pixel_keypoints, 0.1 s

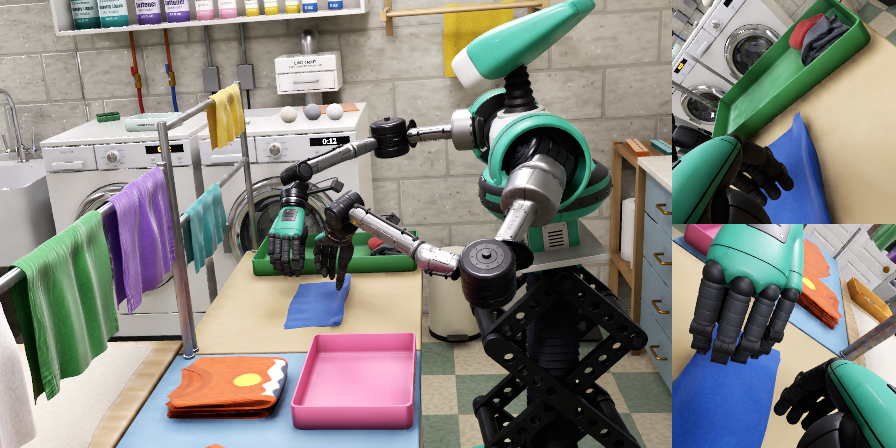R -87 98 1777, 7 97 23, -22 24 -94, 36, tips 15 21 125, 21 72 126, 4 72 126, -12 73 121, -28 75 109. L 5 118 1696, -9 94 33, 9 34 -94, 36, tips 15 -21 125, 21 -72 125, 4 -73 126, -12 -73 122, -28 -75 109. Base. Camera 675, -8 -95 -29

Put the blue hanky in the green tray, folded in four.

R457501491463572491459582494t500500500i500500500m500500500r500500500l500500500 L506507513502590514501578510t500500500i500500500m500500500r500500500l500500500 B500500500
